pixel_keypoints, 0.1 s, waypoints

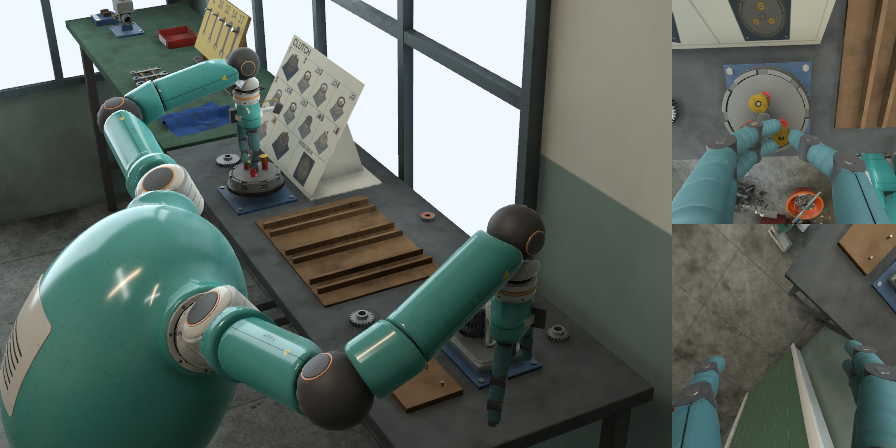R 234 214 1336, 4 87 49, 37 -47 80, 126, tips 0 -75 146, 12 74 147, -12 74 147. L -195 -149 2264, 4 87 49, 34 45 -83, 8, tips 0 13 145, 12 -12 147, -12 -13 146. Base. Camera 1070, -4 -87 -49

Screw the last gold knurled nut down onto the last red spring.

R673625501 L411331500416405501415400499t500487494i500511496m500509496 B500500500
